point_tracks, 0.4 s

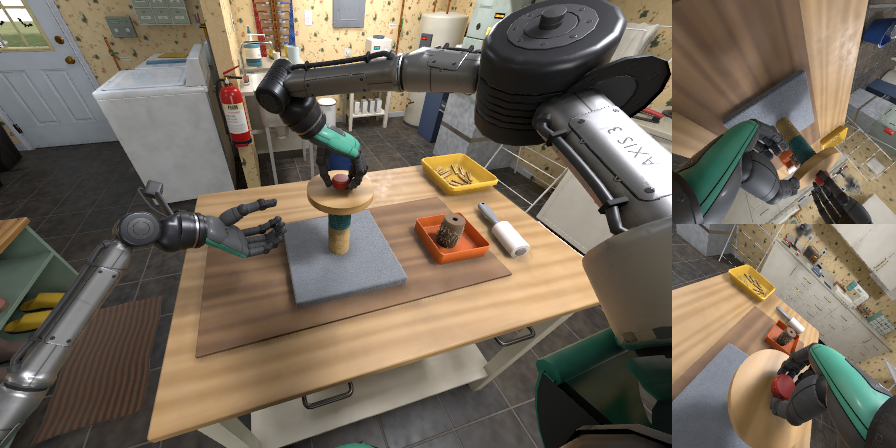R 8 -97 564, 0 75 67, 97 -17 19, 34, tips 15 23 124, 22 71 126, 3 73 126, -13 64 121, -28 66 110. L -127 -21 521, 86 -42 29, -2 -59 -80, 42, tips 15 -18 124, 21 -75 125, 4 -75 125, -13 -76 122, -27 -77 109. Base. Head -19 40. Camera 555, 1 -74 -67
0: (339.1, 123.8, 0.484)
1: (326.6, 180.3, 0.559)
2: (350.3, 177.0, 0.569)
3: (0.015, 0.023, 0.124)
4: (0.022, 0.071, 0.126)
5: (0.003, 0.073, 0.126)
6: (-0.013, 0.064, 0.121)
7: (-0.028, 0.066, 0.110)
10: (213.2, 238.6, 0.486)
11: (268.9, 202.7, 0.496)
12: (275.5, 221.9, 0.546)
13: (0.015, -0.018, 0.124)
14: (0.021, -0.075, 0.125)
15: (0.004, -0.075, 0.125)
16: (-0.013, -0.076, 0.122)
17: (-0.027, -0.077, 0.109)
base: (0.000, 0.000, 0.000)
head: (-0.329, 0.698)

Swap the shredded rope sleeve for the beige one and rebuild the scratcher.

0: (339.6, 124.1, 0.482)
1: (330.7, 186.6, 0.540)
2: (346.1, 172.3, 0.583)
3: (0.015, 0.015, 0.124)
4: (0.022, 0.079, 0.125)
5: (0.003, 0.078, 0.125)
6: (-0.013, 0.077, 0.121)
7: (-0.028, 0.080, 0.110)
10: (213.6, 238.5, 0.485)
11: (269.4, 202.6, 0.495)
12: (275.9, 221.8, 0.545)
14: (0.021, -0.076, 0.125)
17: (-0.028, -0.077, 0.109)
head: (-0.328, 0.698)
